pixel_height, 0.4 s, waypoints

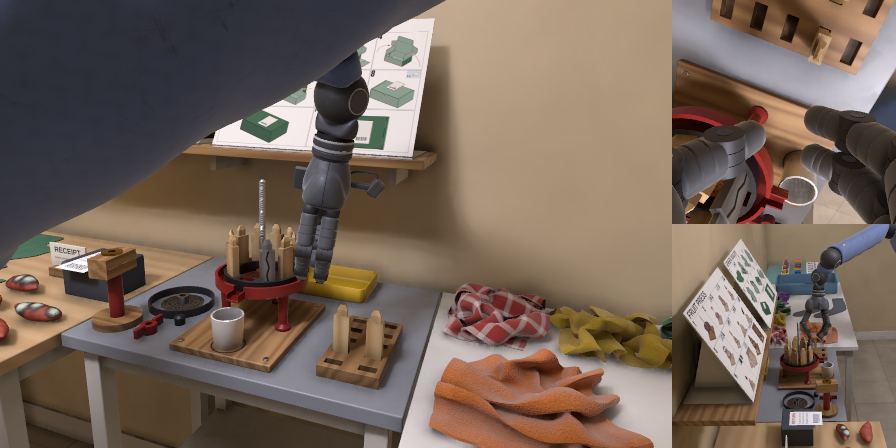R -28 234 680, -13 98 14, -6 14 -99, 26, tips 0 -25 176, 15 23 178, -15 24 178. Base. Camera 395, 1 24 97, 100 -3 0

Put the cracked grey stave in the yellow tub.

R284237197499483450501t500500500i500500500m500500500 B500500500
